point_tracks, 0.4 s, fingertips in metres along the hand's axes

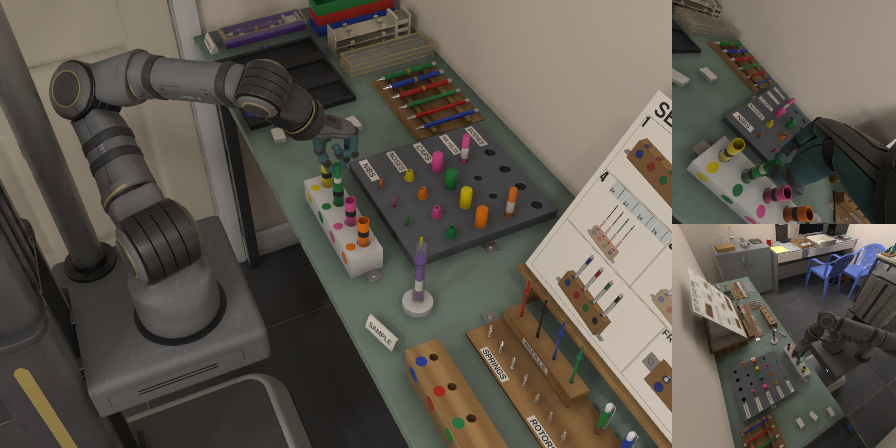R 2 -95 1148, 4 69 72, 92 -31 25, 3, tips 13 27 105, 13 49 106, 5 37 58. Base. Camera 872, -4 -69 -72
0: (333.2, 102.2, 1.061)
1: (329.5, 165.5, 1.145)
2: (342.8, 161.3, 1.151)
3 thumb: (0.013, 0.027, 0.105)
4 index: (0.013, 0.049, 0.106)
5 middle: (0.005, 0.037, 0.058)
base: (0.000, 0.000, 0.000)

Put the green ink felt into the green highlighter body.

0: (333.7, 115.1, 1.078)
1: (330.9, 176.3, 1.163)
2: (342.3, 172.7, 1.167)
3 thumb: (0.013, 0.032, 0.104)
4 index: (0.014, 0.044, 0.104)
